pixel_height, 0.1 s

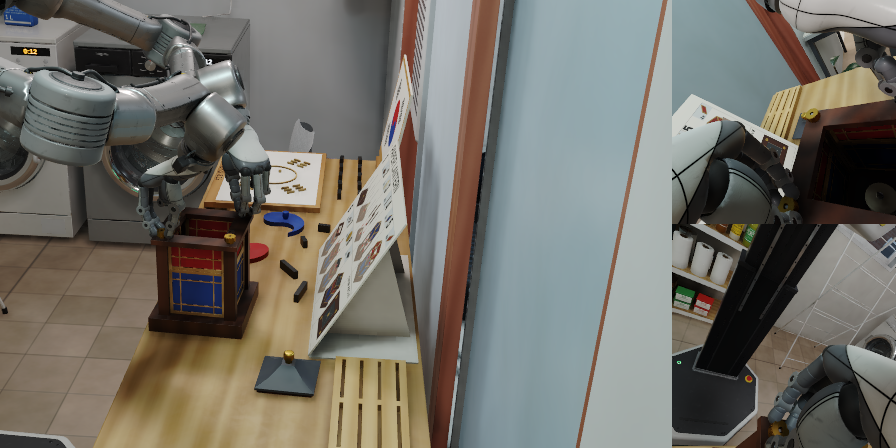R -272 647 1380, 0 100 -2, -86 1 51, 9, tips 17 38 134, 26 64 135, 6 64 134, -11 44 69. L -145 648 1490, 0 100 1, -58 -1 82, 9, tips 17 -39 134, 25 -64 135, 6 -64 135, -11 -43 69. Base. Camera 842, 2 41 91, 100 -4 0

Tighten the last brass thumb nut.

R161228195501551499491t501516494i498493497m500494497r500500497 L242206195500551500491t502478491i498510496m500510495r500500497 B500500500
